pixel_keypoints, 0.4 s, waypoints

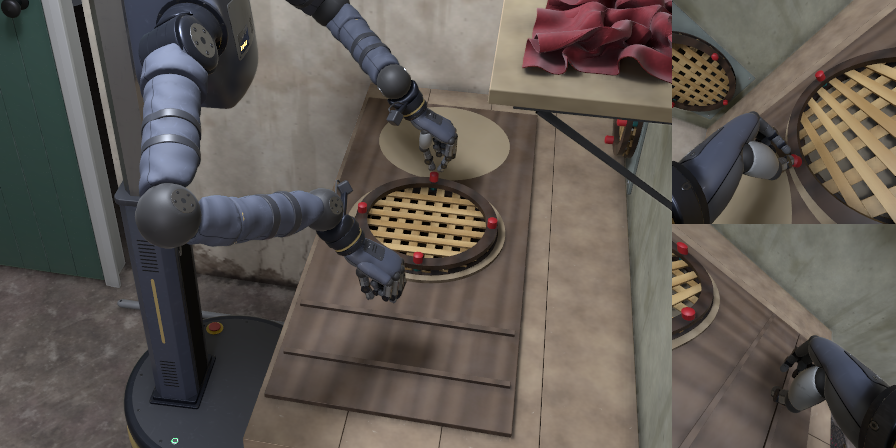R 84 129 1670, 1 77 63, 98 12 -16, 14, tips 15 26 124, 15 67 126, 6 43 74, -10 40 66, -21 39 60. L 225 -130 2045, 1 78 63, -98 -12 17, 0, tips 15 -38 124, 17 -56 126, 6 -44 74, -10 -40 66, -21 -40 59. Base. Camera 1285, -1 -77 -63

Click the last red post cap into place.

R546531500534602500555607500t500500500i500500500m500500500r500500499l500500500 L600356509590421509602424509t500500500i500500500m500500500r500500500l501500500 B500500500
